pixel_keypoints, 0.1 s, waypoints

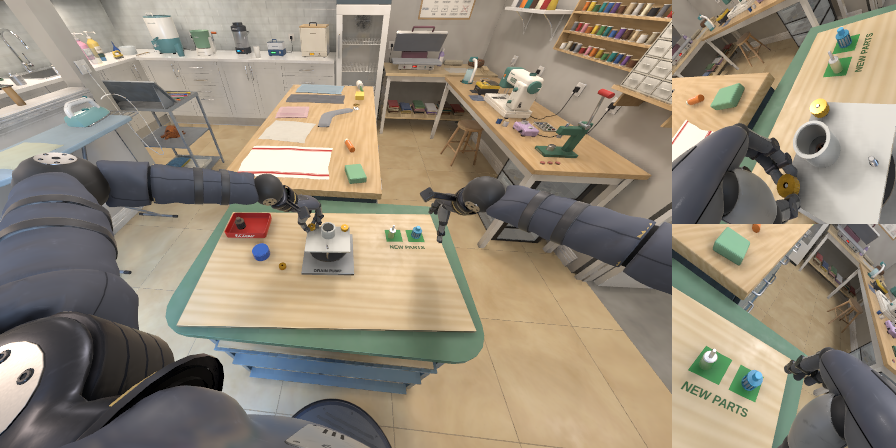R 300 0 670, 1 70 72, 14 -71 69, 96, tips 15 -12 123, 21 106 124, 4 106 125, -13 107 122, -28 104 102. L -79 7 710, 0 70 71, -67 53 -52, 15, tips 15 -32 123, 24 -63 125, 6 -63 125, -10 -41 62, -21 -40 56. Base. Head 22 46. Camera 648, 0 -70 -72

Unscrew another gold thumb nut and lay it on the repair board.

R613451500 L471458500473506503474499497t503480493i497512496m500512495r500500496l500500497 B500500500 E502499
